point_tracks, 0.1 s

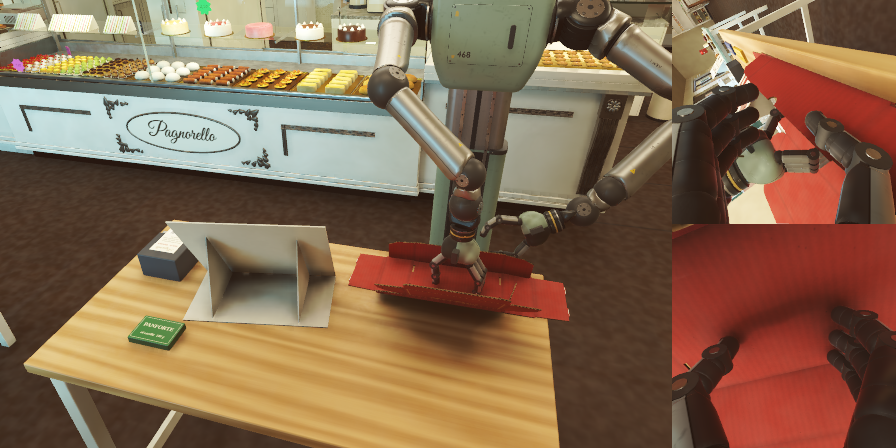R 309 156 1237, 2 86 50, 88 22 -42, 84, tips 0 -52 145, 23 49 147, 0 49 147, -23 50 147. L 411 51 1274, -88 35 32, 37 93 0, 42, tips 0 29 144, 23 -31 147, 0 -31 147, -23 -31 147. Base. Camera 1642, -3 -83 -55
0: (459.8, 244.4, 1.176)
1: (435.3, 278.2, 1.258)
2: (475.0, 289.2, 1.215)
3: (0.000, -0.052, 0.145)
4: (0.023, 0.049, 0.147)
5: (0.000, 0.049, 0.147)
6: (-0.023, 0.050, 0.147)
10: (535.7, 226.3, 1.236)
11: (494.2, 253.0, 1.274)
12: (485.5, 231.2, 1.274)
13: (0.000, 0.029, 0.144)
14: (0.023, -0.031, 0.147)
15: (0.000, -0.031, 0.147)
16: (-0.023, -0.031, 0.147)
base: (0.000, 0.000, 0.000)

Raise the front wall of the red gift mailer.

0: (459.5, 247.2, 1.183)
1: (434.9, 280.8, 1.264)
2: (473.8, 291.9, 1.222)
3: (0.000, -0.050, 0.146)
4: (0.023, 0.052, 0.148)
5: (0.000, 0.050, 0.147)
10: (539.3, 239.0, 1.210)
11: (496.4, 264.9, 1.255)
12: (487.8, 242.7, 1.250)
